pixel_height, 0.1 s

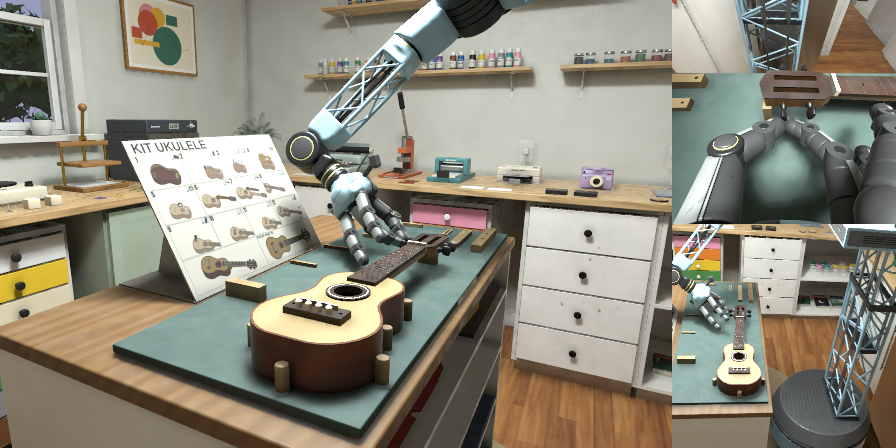R 128 239 942, 68 58 -44, -54 0 -84, 0, tips 0 -10 175, 30 110 168, 0 10 178, -30 110 168. Base. Camera 307, 0 22 98, 100 -1 0

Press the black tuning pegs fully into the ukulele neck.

R398236070500500500500t500502499i500500500m500497499r500500500 B500500500
